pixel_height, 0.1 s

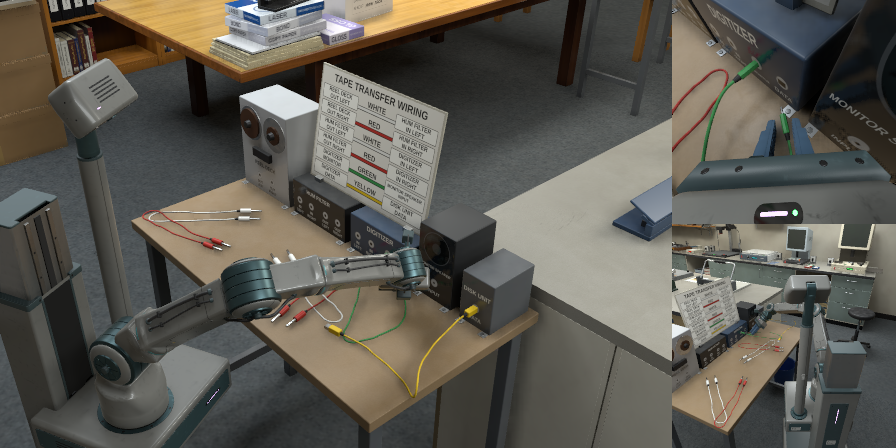R 144 1068 1443, 3 73 69, 100 0 -3, 22. Base. Camera 1086, 0 53 85, 100 1 0

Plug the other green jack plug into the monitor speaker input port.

R400287015500501500478 B500500500
